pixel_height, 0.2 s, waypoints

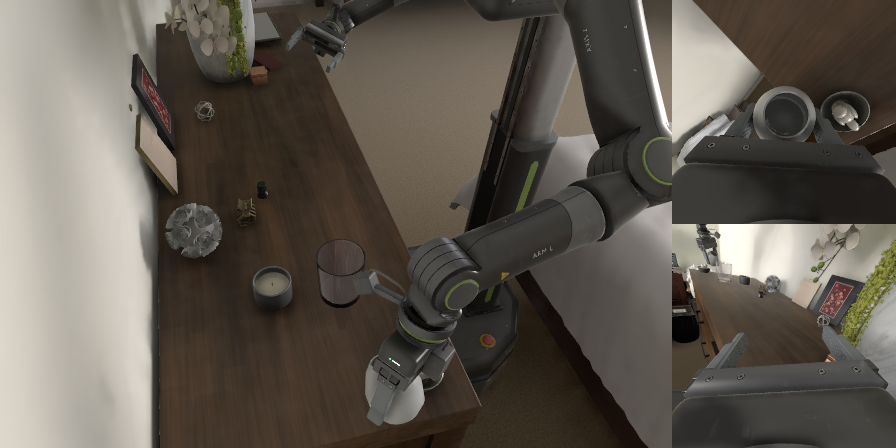R -64 645 1271, -41 7 -91, -88 -31 37, 110. L 82 652 331, -21 95 -22, 58 30 75, 75. Camera 725, 1 70 71, 100 -1 0

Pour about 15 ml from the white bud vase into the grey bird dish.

R309055080500500500500 L415403068485508493490
